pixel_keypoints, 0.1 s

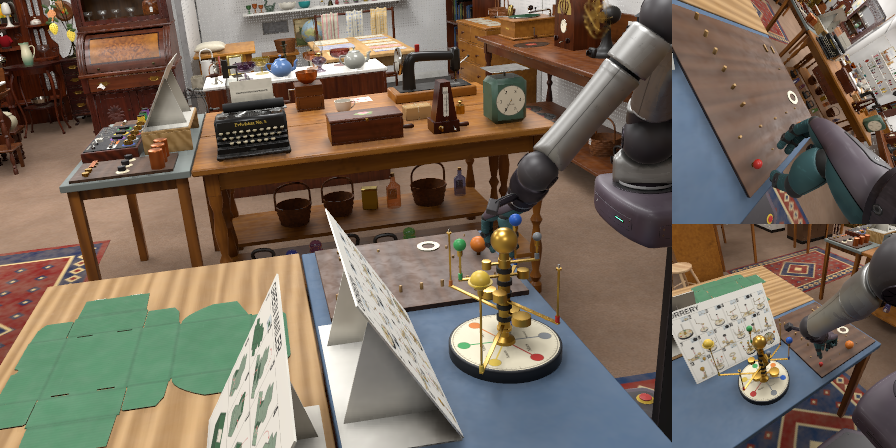R 365 54 1510, 24 86 44, -54 -26 80, 33, tips 15 23 124, 23 71 126, 6 71 125, -10 40 66, -22 39 60. Base. Camera 736, -9 -93 -36

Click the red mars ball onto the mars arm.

R657486509675563507655551511t500499500i500500500m500500500r500500500l500500500 B500500500
